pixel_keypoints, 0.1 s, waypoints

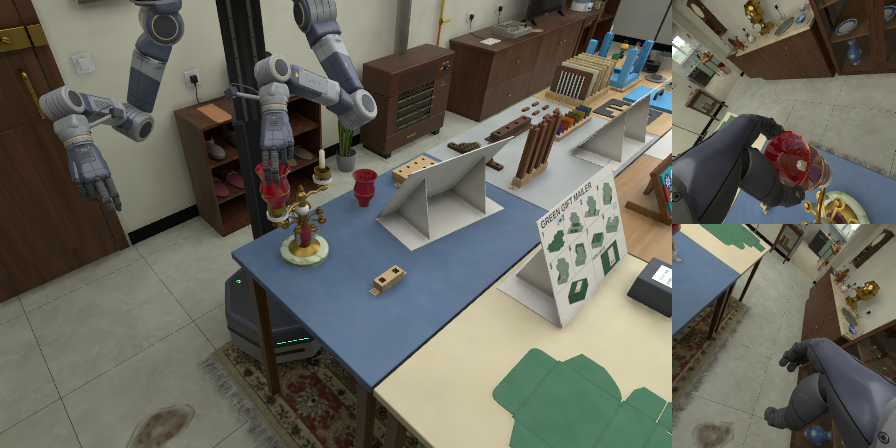R -546 -59 1051, 1 79 62, 56 51 -66, 61, tips 15 9 124, 24 84 125, 6 85 125, -10 40 66, -21 39 59. L -155 -131 1075, 1 79 62, -8 -61 79, 69, tips 15 -5 124, 24 -89 125, 6 -88 125, -10 -43 56, -22 -42 51. Base. Camera 917, 0 -78 -63

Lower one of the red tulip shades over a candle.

R262394500274443511284477489t500479499i500519500m500522500r500500500l501500499 L432353501438405503436435498t500503500i500498500m500498500r500500500l501501501 B500500500
